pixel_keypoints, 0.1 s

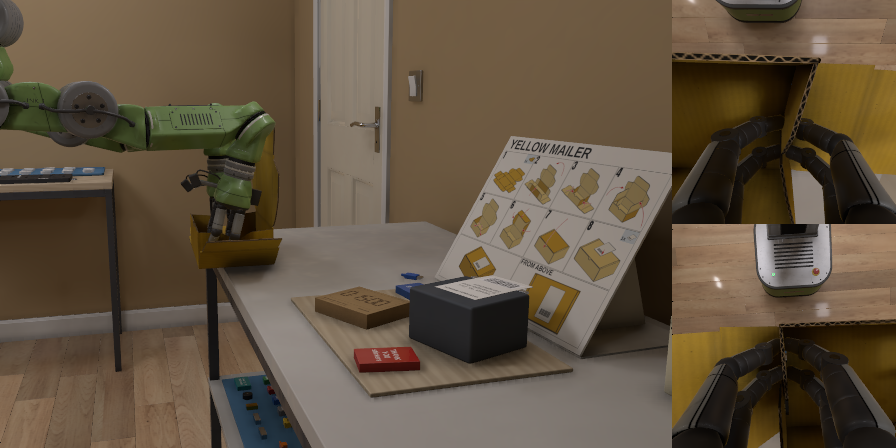R -232 51 1389, -27 96 11, -25 -18 95, 0, tips 18 -7 145, 18 5 146, -18 7 145, -18 -5 146. L -251 26 1601, 4 98 20, -26 -18 95, 0, tips 19 7 146, 18 -6 141, -18 -6 141, -18 7 141. Base. Camera 1123, 0 -98 -18

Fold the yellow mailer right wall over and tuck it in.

R397450494383539494382536494t500532477i500456463m500457465r500543464 L384439493387516494388519493t500483491i500517490m500515492r500484492 B500500500
